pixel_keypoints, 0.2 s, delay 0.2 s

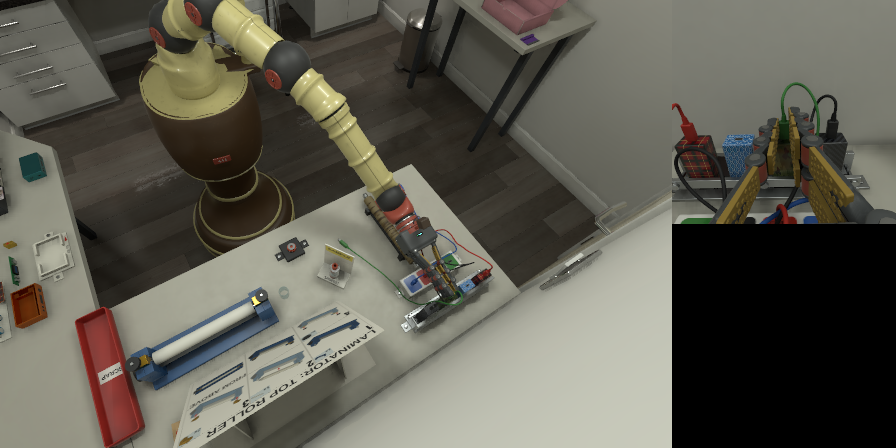R 286 161 861, 49 84 -23, -86 42 -29, 12. Base. Camera 1757, 4 -47 -88

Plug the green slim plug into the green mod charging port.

R585533502618587505604598500 B500500500
